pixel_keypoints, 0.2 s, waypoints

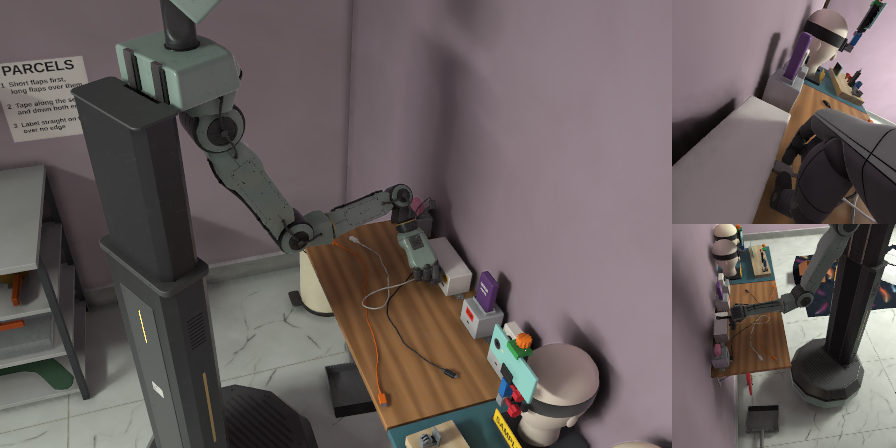R 273 161 1830, 20 76 62, 27 56 -78, 3, tips 22 40 128, 24 71 131, 8 54 76, -14 52 68. Base. Camera 1244, 2 -80 -60

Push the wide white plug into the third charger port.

R588534501592577499593582502t503518491i503483490m500500500r500500500 B500500500
